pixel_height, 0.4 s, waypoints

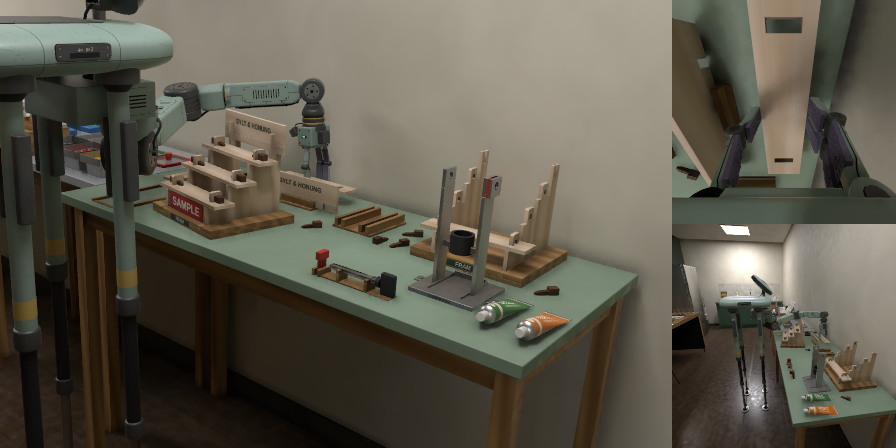R -29 538 2096, 8 99 -6, 63 0 77, 57. Base. Camera 594, 2 31 95, 100 -6 0

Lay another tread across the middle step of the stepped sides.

R315142164528498471491 B500500500
